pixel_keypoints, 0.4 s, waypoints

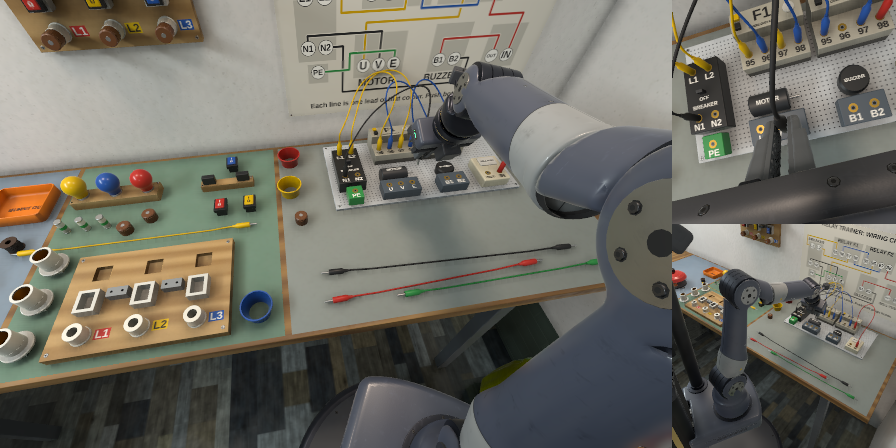R 179 -149 633, -11 11 99, 98 -16 12, 10. Base. Head 20 52. Camera 545, 0 -62 -79

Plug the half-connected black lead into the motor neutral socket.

R587404582564419571572418567 B500500500
